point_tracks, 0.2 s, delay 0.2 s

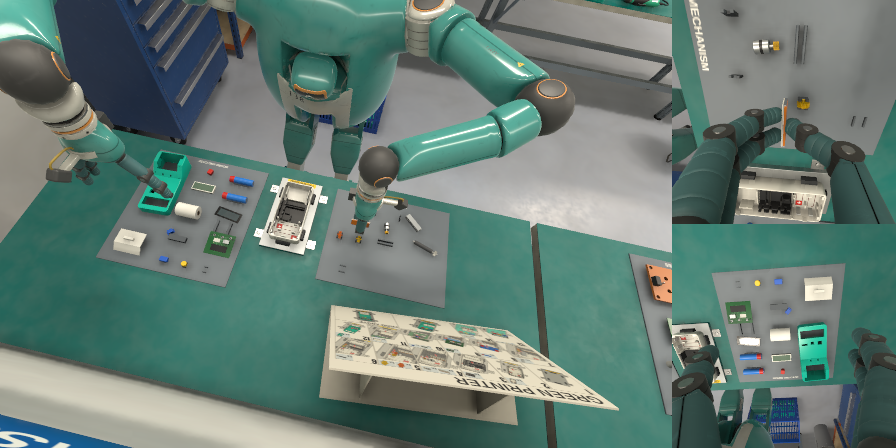R -388 -76 600, -8 46 89, -97 -23 4, 126, tips 0 -75 146, 12 74 147, -12 74 147. L 61 -8 789, -6 40 91, -22 89 -40, 0, tips 0 9 145, 12 -9 146, -12 -8 146. Base. Camera 761, 8 -46 -89
0: (86.8, 137.1, 0.494)
1: (163.5, 190.7, 0.597)
2: (88.8, 173.0, 0.602)
3: (0.000, -0.075, 0.146)
4: (0.012, 0.074, 0.147)
5: (-0.012, 0.074, 0.147)
10: (367.7, 196.3, 0.680)
11: (359.3, 223.4, 0.785)
12: (360.8, 216.1, 0.794)
13: (0.000, 0.009, 0.145)
14: (0.012, -0.009, 0.146)
15: (-0.012, -0.008, 0.146)
base: (0.000, 0.000, 0.000)

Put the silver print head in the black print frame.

0: (86.8, 137.3, 0.494)
1: (163.5, 190.8, 0.598)
2: (88.8, 173.1, 0.603)
10: (320.1, 178.1, 0.686)
11: (318.1, 207.3, 0.792)
12: (320.0, 200.3, 0.800)
13: (0.000, 0.001, 0.143)
14: (0.012, -0.004, 0.144)
15: (-0.012, -0.004, 0.144)
